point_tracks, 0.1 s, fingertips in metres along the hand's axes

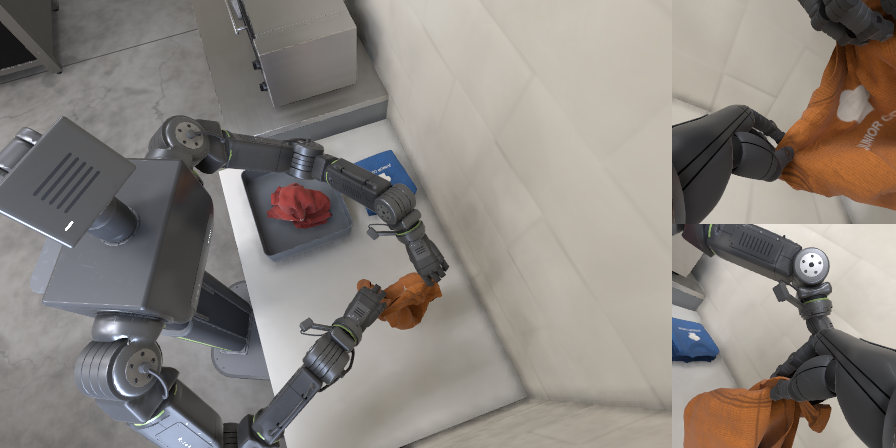R 77 165 856, 33 -1 95, 50 -85 -18, 2, tips 10 33 106, 18 46 107, 5 48 106, -10 47 102, -23 40 92. L 219 120 869, 44 49 75, -27 -72 63, 0, tips 18 -47 98, 18 -57 106, 3 -40 102, -11 -44 102, -23 -46 92. Base. Camera 1208, -5 -40 -92
0: (353.9, 306.0, 0.742)
1: (366.0, 298.6, 0.857)
2: (370.9, 290.9, 0.854)
3 thumb: (0.010, 0.033, 0.106)
4 index: (0.018, 0.046, 0.107)
5 middle: (0.005, 0.048, 0.106)
6 ring: (-0.010, 0.047, 0.102)
7 little: (-0.023, 0.040, 0.092)
10: (414.2, 251.9, 0.779)
11: (426.6, 270.8, 0.876)
12: (430.3, 277.7, 0.863)
13 thumb: (0.018, -0.047, 0.098)
14 index: (0.018, -0.057, 0.106)
15 middle: (0.003, -0.040, 0.102)
16 ring: (-0.011, -0.044, 0.102)
17 little: (-0.023, -0.046, 0.092)
base: (0.000, 0.000, 0.000)

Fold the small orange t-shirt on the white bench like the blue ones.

0: (353.9, 305.6, 0.742)
1: (366.2, 297.9, 0.858)
2: (370.7, 290.9, 0.854)
3 thumb: (0.022, 0.085, 0.067)
4 index: (0.014, 0.013, 0.088)
5 middle: (0.004, 0.032, 0.097)
6 ring: (-0.010, 0.042, 0.099)
7 little: (-0.023, 0.040, 0.091)
10: (414.2, 251.5, 0.780)
11: (426.7, 270.5, 0.876)
12: (430.3, 277.4, 0.863)
13 thumb: (0.020, -0.074, 0.074)
14 index: (0.016, -0.024, 0.091)
15 middle: (0.004, -0.035, 0.099)
